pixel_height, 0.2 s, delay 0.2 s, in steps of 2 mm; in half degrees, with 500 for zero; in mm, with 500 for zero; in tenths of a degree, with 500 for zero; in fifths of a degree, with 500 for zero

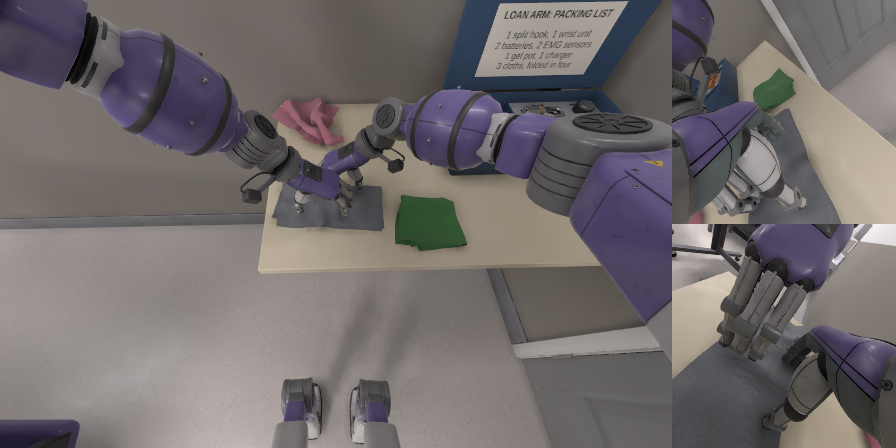R 8 511 393, -1 100 0, -100 -1 0, 77, tips 15 1 125, 21 93 125, 4 93 125, -13 90 122. L -31 475 310, -1 100 7, -100 -1 0, 84, tips 15 3 124, 21 -97 126, 4 -96 125, -13 -97 122. Base. Head 0 60. Camera 1286, 0 87 50, 100 0 0

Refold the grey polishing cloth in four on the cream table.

R339190386499500499485t500508500i500494500m500494500r500496500 L321209405500500500499t500500500i501501499m500500500r500500500 B500500500
